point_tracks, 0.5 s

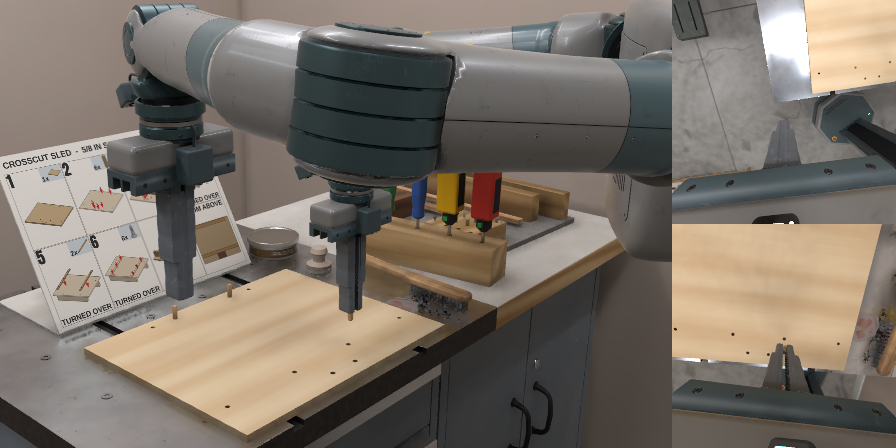R 22 119 1326, 0 94 33, 70 -23 68, 6. L -168 66 937, -1 95 32, 66 -23 71, 0. Base. Camera 624, 1 -95 -32
0: (350.3, 226.6, 1.286)
1: (343.7, 303.8, 1.317)
2: (355.4, 298.8, 1.335)
10: (173.1, 176.7, 0.899)
11: (185.8, 282.2, 0.944)
12: (171.1, 287.5, 0.930)
base: (0.000, 0.000, 0.000)

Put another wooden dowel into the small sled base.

0: (349.7, 234.7, 1.292)
1: (344.2, 311.0, 1.324)
2: (353.1, 307.1, 1.338)
10: (173.5, 176.3, 0.899)
11: (186.1, 281.7, 0.945)
12: (171.4, 287.0, 0.931)
base: (0.000, 0.000, 0.001)
